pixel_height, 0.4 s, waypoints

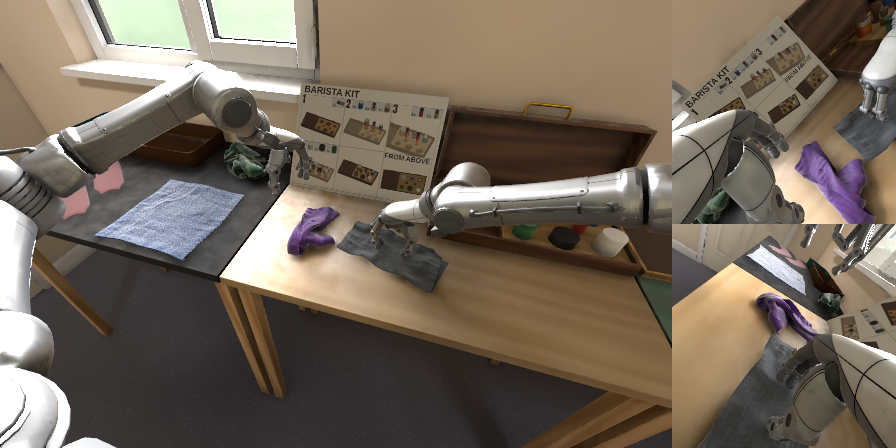R 133 521 502, -1 100 0, -83 -1 56, 46, tips 14 20 134, 25 82 135, 7 82 135, -11 43 71. L -102 382 573, 0 100 0, -57 0 -82, 69, tips 12 -8 134, 25 -94 136, 7 -93 136, -11 -43 72. Base. Head 17 41. Camera 547, 0 66 75, 100 0 0

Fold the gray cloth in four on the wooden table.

R390249016500500500501t499500500i500500500m500501500r500499500 L290181165500500500501t500500500i500500500m500500500r500500499 B500500500
